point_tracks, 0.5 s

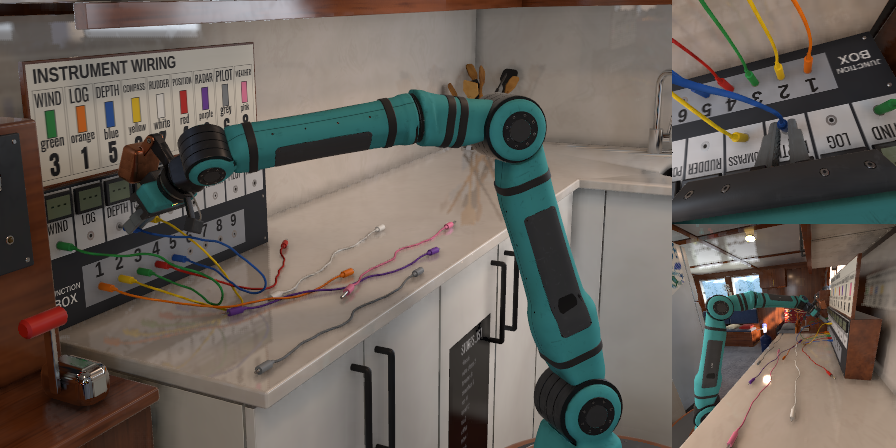R -365 1 1560, -66 52 54, -50 22 -84, 12. Camera 541, -2 -97 -25
0: (170.8, 187.6, 1.495)
1: (139.9, 221.6, 1.573)
2: (127.5, 225.6, 1.546)

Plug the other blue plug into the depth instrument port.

0: (164.3, 187.2, 1.502)
1: (131.4, 221.4, 1.575)
2: (123.5, 223.9, 1.558)
